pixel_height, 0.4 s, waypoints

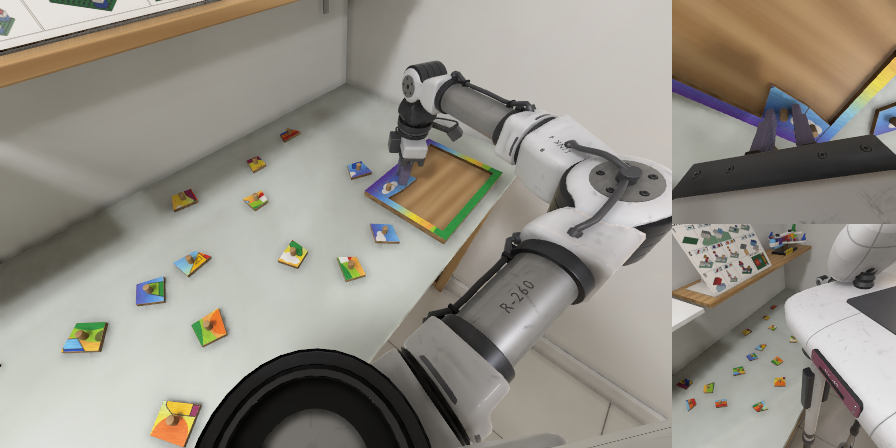R 160 477 541, -1 100 0, -1 0 -100, 23. Base. Camera 507, 0 77 63, 100 0 0

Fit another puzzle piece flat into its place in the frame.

R401168048 B500500500
